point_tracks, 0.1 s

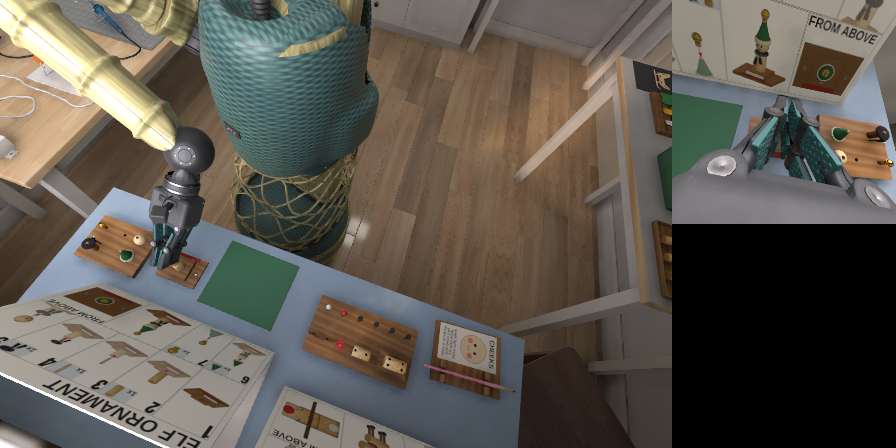R -352 68 655, -36 88 32, -90 -42 13, 4. Base. Camera 734, 8 -45 -89
0: (176.7, 204.0, 0.617)
1: (169.9, 258.5, 0.653)
2: (160.1, 253.4, 0.657)
base: (0.000, 0.000, 0.000)

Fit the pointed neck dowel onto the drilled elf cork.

0: (178.0, 206.1, 0.624)
1: (170.4, 259.4, 0.661)
2: (162.5, 255.3, 0.664)
